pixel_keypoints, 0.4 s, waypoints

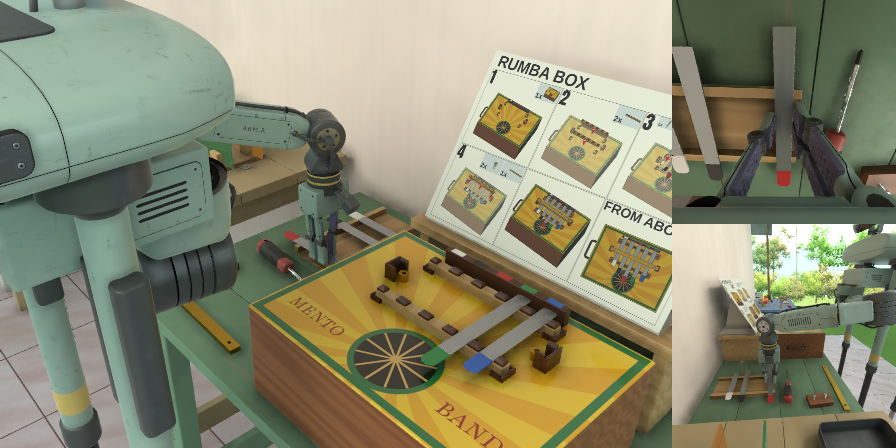R -21 50 1324, 1 87 49, -74 34 -59, 21. Base. Camera 737, 0 -87 -50

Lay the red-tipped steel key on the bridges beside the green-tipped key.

R491405435497493431486495445 B500500500
